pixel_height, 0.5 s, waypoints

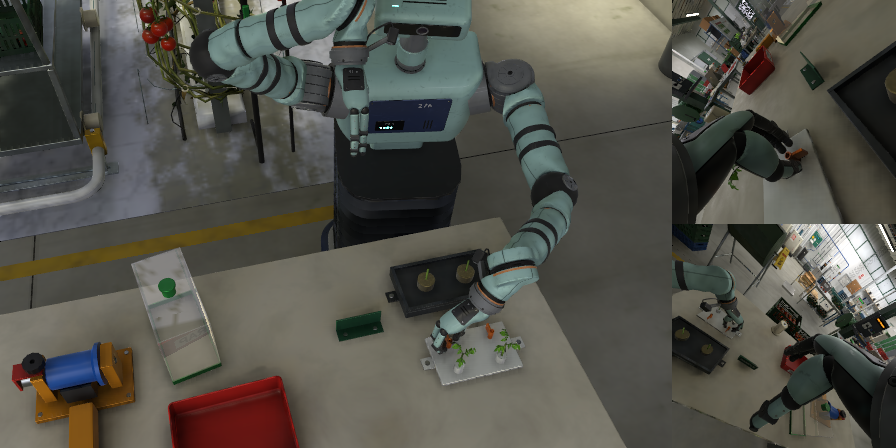R 40 766 864, 0 100 0, 5 0 -100, 81, tips 13 -10 103, 18 89 104, 3 90 105. L 215 1081 634, 0 100 0, 87 0 50, 21, tips 12 -23 105, 18 -56 105, 4 -56 105. Camera 1110, 0 76 65, 100 0 0

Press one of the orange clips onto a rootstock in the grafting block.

R356129345500500500500 L448339029500500500487t500492500i500506500m500506500
